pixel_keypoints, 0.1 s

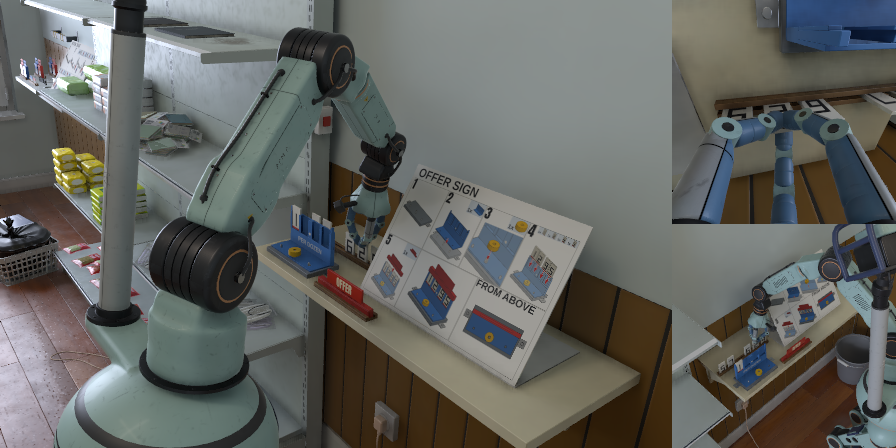R 61 39 1490, -16 83 54, -9 -56 83, 0, tips 0 -7 144, 5 2 145, -10 5 146. Base. Camera 1527, 3 -92 -38

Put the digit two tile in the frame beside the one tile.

R535436491526512483523494499t500522485i471485474m531483474 B500500500
